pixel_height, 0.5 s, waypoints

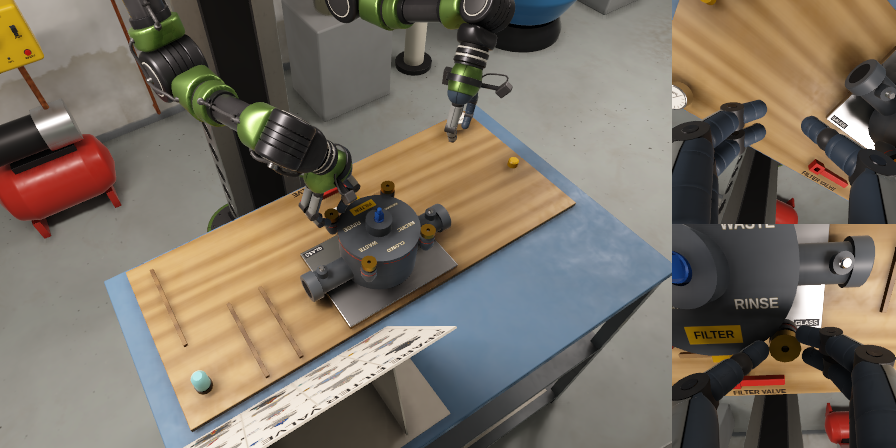R -43 750 604, 0 100 -1, -83 -1 -56, 26, tips 0 -22 144, 12 18 145, -12 23 147. L 214 715 788, 0 100 0, -46 0 -89, 30, tips 0 24 145, 12 -23 147, -12 -23 146. Base. Camera 903, -4 79 61, 100 5 0

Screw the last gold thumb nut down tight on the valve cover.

R331211153501481500499t500501502i500501501m500496500 L456127189500500500501t500500500i500500500m500501500 B500500500
